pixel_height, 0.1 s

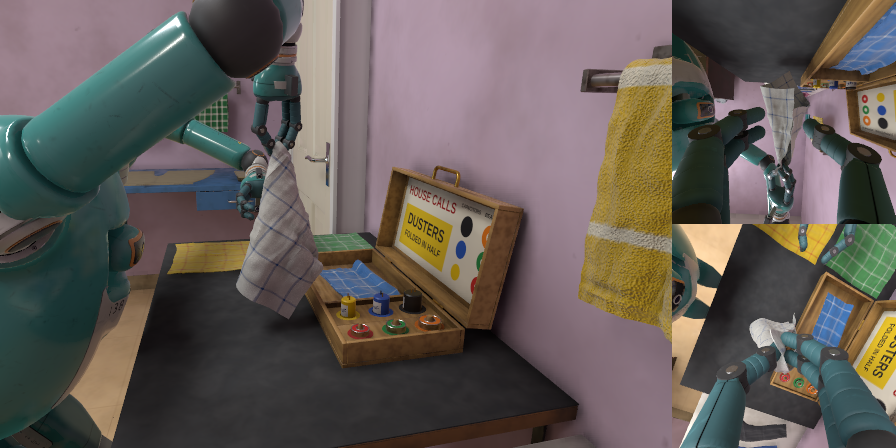R -108 80 850, -8 97 23, 72 -10 69, 0, tips 0 -6 147, 12 4 147, -12 5 148. L -164 246 1051, 23 35 -91, 97 1 25, 42, tips 0 30 145, 12 -29 147, -12 -29 146. Base. Camera 413, 0 25 97, 100 -2 0

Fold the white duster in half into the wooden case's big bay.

Rt500509495i500493497m500492496 L263210167500500500501t500500500i500499500m500500500
